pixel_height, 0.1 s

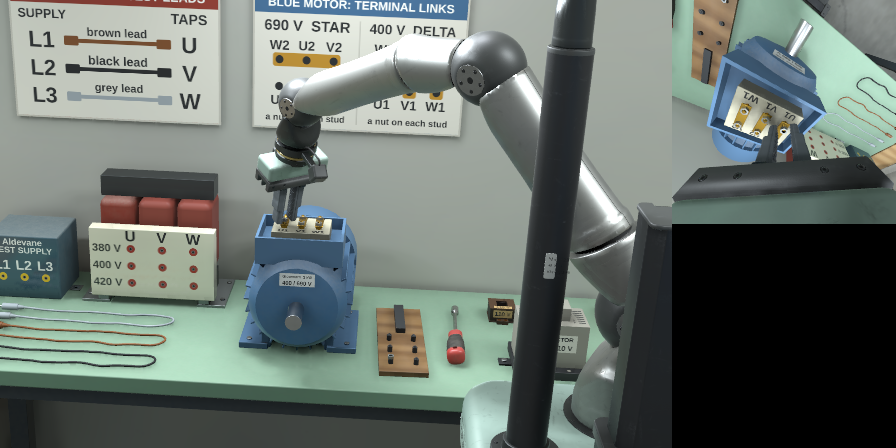R -68 553 1597, -12 95 29, -84 5 -53, 17. Camera 800, 1 34 94, 100 -4 0

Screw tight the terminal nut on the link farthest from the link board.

R284213247493461486500
